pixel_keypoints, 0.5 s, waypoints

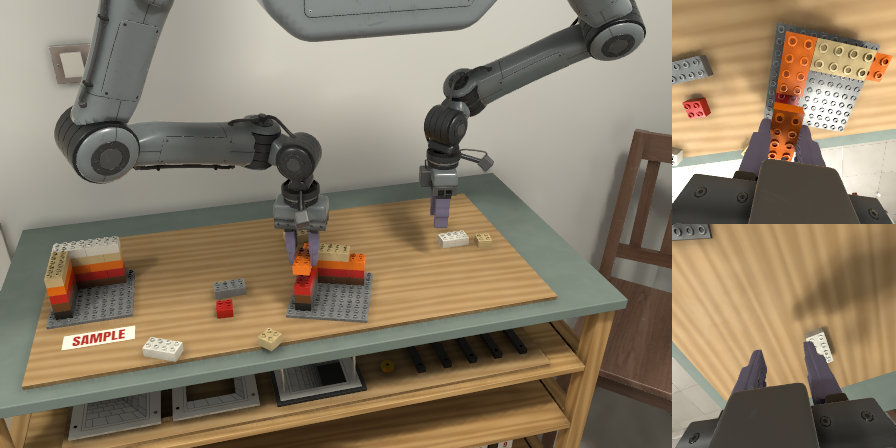R 222 -18 1363, 1 86 50, -1 -50 86, 46. L -62 62 1208, 1 87 50, 99 5 -11, 31. Base. Camera 787, -1 -86 -50

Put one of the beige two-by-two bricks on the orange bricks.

R652424547649507546642486544 L464464500472547501462547499 B500500500
